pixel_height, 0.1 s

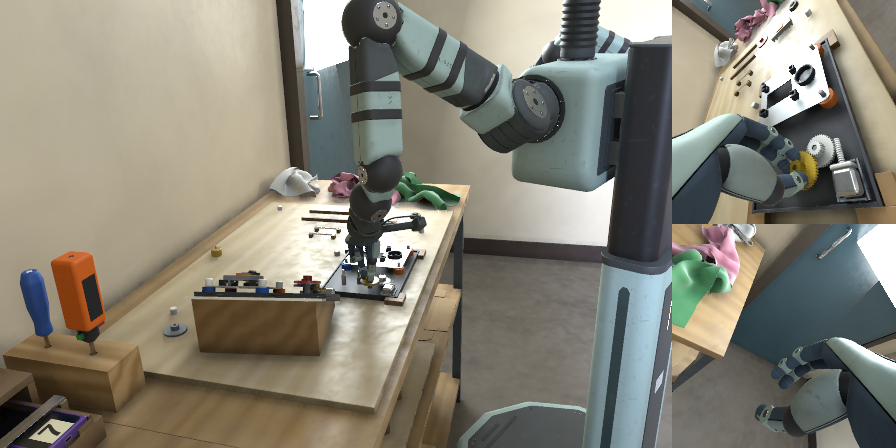R 491 325 1656, 0 100 0, -74 0 68, 27, tips 12 19 104, 20 60 106, 5 59 106, -8 34 55. L 34 479 1007, 1 100 -2, 20 -2 -98, 8, tips 13 -28 104, 20 -51 105, 5 -46 105, -8 -36 47. Base. Camera 527, -2 35 94, 100 6 0

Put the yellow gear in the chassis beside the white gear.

R515118202500500500499t500500500m500500500r500500500 L368273048500500500501t500500500i500499500m500499500r500500500 B500500500
